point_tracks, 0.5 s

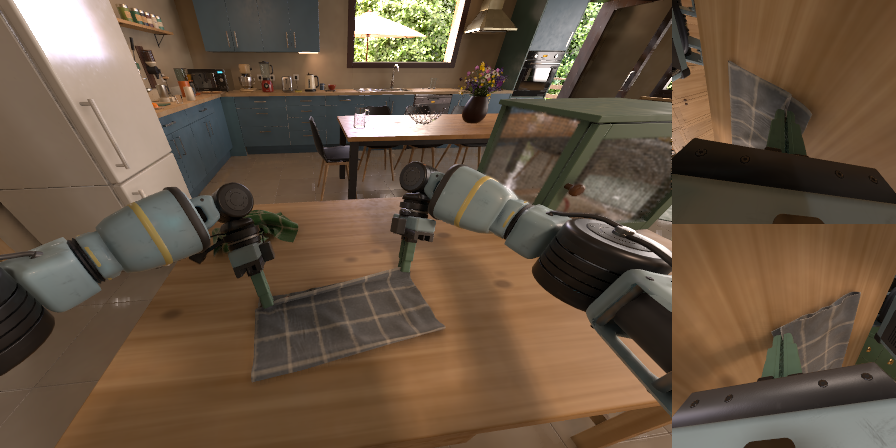R 164 101 538, -14 98 10, 21 13 -97, 2. L -141 156 460, 32 94 10, -20 -3 98, 2. Base. Head -8 35. Camera 1215, 0 -82 -57
0: (412.1, 215.9, 0.526)
1: (400.9, 263.8, 0.549)
2: (405.6, 266.7, 0.527)
10: (245.3, 244.6, 0.449)
11: (266.7, 297.2, 0.471)
12: (265.6, 301.1, 0.450)
base: (0.000, 0.000, 0.000)
head: (-0.141, 0.610)

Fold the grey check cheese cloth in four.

0: (412.3, 215.8, 0.527)
1: (401.1, 263.5, 0.552)
2: (406.5, 266.8, 0.527)
10: (245.1, 245.6, 0.450)
11: (266.0, 298.3, 0.471)
12: (265.0, 301.9, 0.452)
head: (-0.140, 0.612)
